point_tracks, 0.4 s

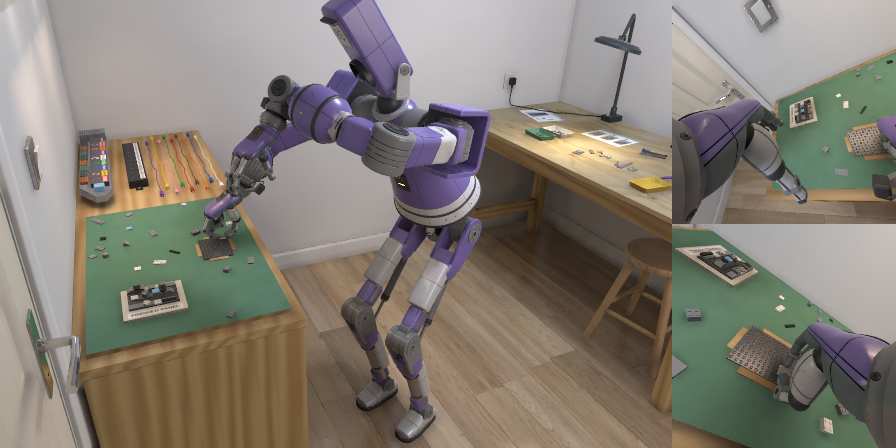R -316 40 1554, 0 90 43, -95 14 -29, 4, tips 18 33 106, 18 60 108, 6 45 63, -10 43 56. L -200 -98 1326, 0 89 46, 74 -31 60, 96, tips 15 12 123, 21 -106 124, 4 -106 125, -13 -107 122. Base. Camera 766, 0 -89 -46
0: (217.1, 197.4, 1.503)
1: (225.5, 236.7, 1.557)
2: (216.7, 238.0, 1.551)
3: (0.018, 0.033, 0.106)
4: (0.018, 0.060, 0.108)
5: (0.006, 0.045, 0.063)
6: (-0.010, 0.043, 0.056)
10: (246.6, 132.5, 1.271)
11: (270.3, 175.2, 1.360)
12: (229.5, 188.1, 1.291)
13: (0.015, 0.012, 0.123)
14: (0.021, -0.106, 0.124)
15: (0.004, -0.106, 0.125)
16: (-0.013, -0.107, 0.122)
base: (0.000, 0.000, 0.000)

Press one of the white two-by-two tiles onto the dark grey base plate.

0: (220.8, 200.9, 1.495)
1: (228.7, 240.4, 1.549)
2: (221.2, 241.7, 1.542)
3: (0.018, 0.037, 0.104)
4: (0.019, 0.055, 0.105)
6: (-0.010, 0.042, 0.056)
10: (246.6, 132.5, 1.271)
11: (270.3, 175.1, 1.361)
12: (229.4, 188.0, 1.291)
